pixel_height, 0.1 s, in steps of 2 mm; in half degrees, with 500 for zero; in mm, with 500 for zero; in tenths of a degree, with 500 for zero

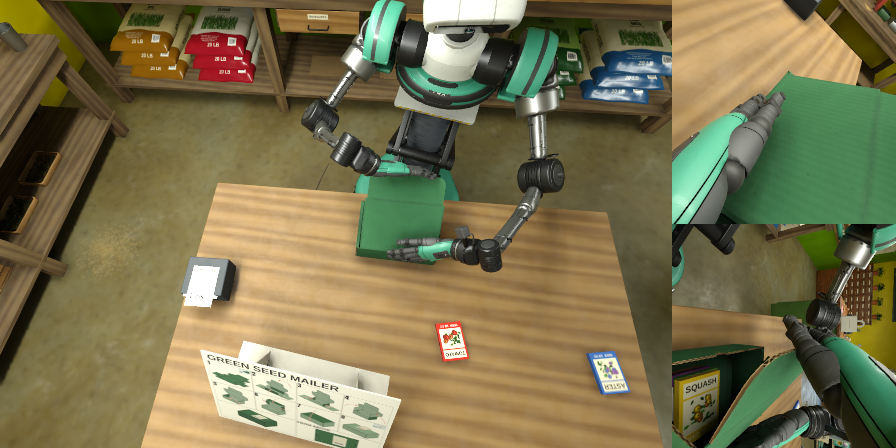R 142 803 433, 32 78 -54, 85 3 53, 28, tips 56 104 73, 26 141 101, 4 153 102, -18 146 97, -40 122 85. L 196 890 380, -27 43 86, 79 -41 45, 32, tips 56 -104 74, 27 -147 92, 3 -156 99, -18 -146 96, -40 -123 85. Base. Camera 1778, -4 91 41, 100 4 0

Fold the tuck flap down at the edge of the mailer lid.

R397201477488500501501t499500501i500502496m500500500r500499501l500500500 L415226444501502500497t500500500i500504505m502502503r500501502l500500500 B500500500
